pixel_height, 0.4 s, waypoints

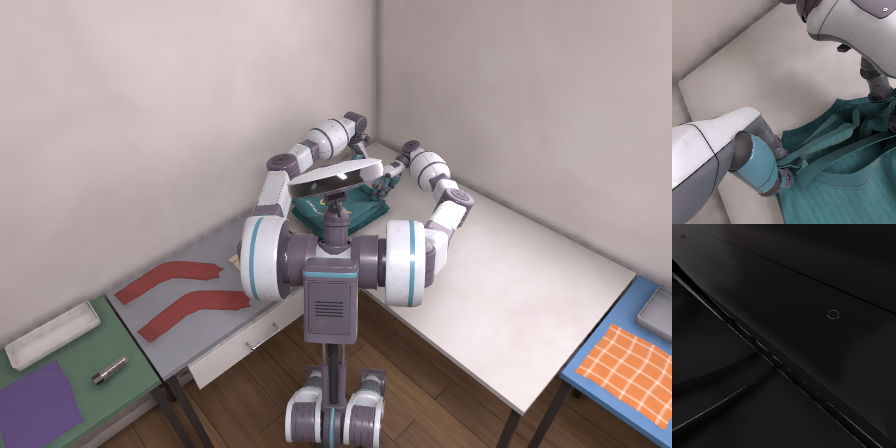R 123 1211 1528, -46 77 -44, -57 -64 -51, 0, tips 20 44 153, 32 62 155, 6 63 155. L 3 1218 1680, -47 77 -43, -57 -64 -52, 1, tips 20 -40 154, 29 -60 154, 5 -61 154. Base. Camera 1292, -3 66 75, 100 5 0

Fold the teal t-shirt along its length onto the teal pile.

R380195078500500500500t504527490i497482492m500490495 L351177071500500500499t504471489i499517492m502507496 B499500500
